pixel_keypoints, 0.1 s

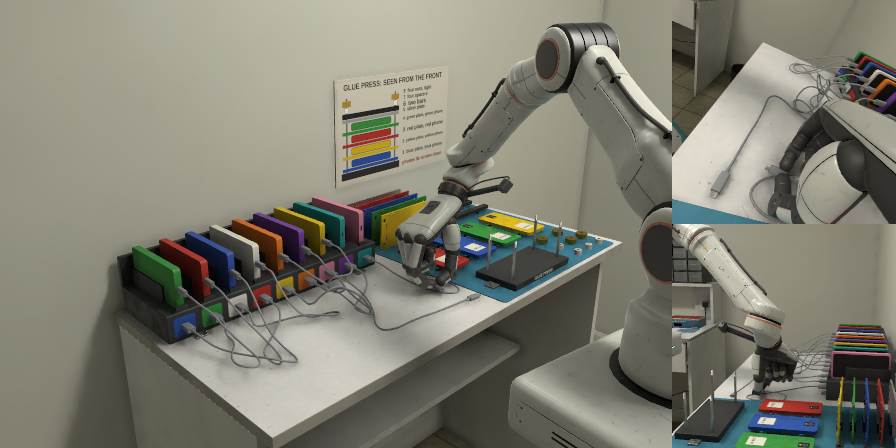R 201 133 1297, 7 99 13, -85 13 -52, 0, tips 24 51 155, 26 77 156, 9 62 95, -14 59 85, -30 58 76. Base. Camera 572, -2 -94 -34

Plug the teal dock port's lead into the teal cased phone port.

R596512500601596499594599499t500502499i500498499m500500500r500500500l501500500 B500500500
